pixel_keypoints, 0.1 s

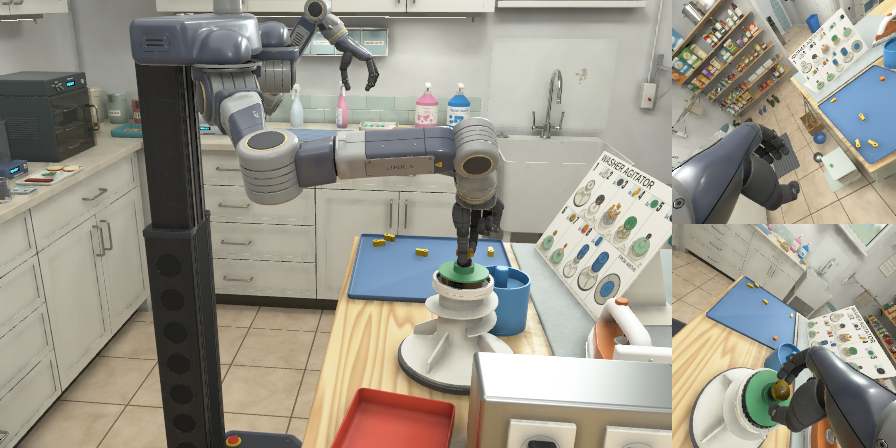R 225 47 1084, 0 94 33, 33 -31 89, 36, tips 16 22 124, 24 72 126, 6 72 125, -10 41 59, -22 41 54. L 62 -389 1755, 0 94 34, -99 -3 10, 40, tips 15 -19 124, 21 -74 125, 4 -75 125, -12 -75 122, -27 -77 109. Base. Camera 635, 0 -94 -34

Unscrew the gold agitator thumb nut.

R631439500616545505637531496t500500500i500500500m500500500r500500505l501499503 L521227500508293500532293500t500500500i500501500m500499500r500500500l500500500 B500500500
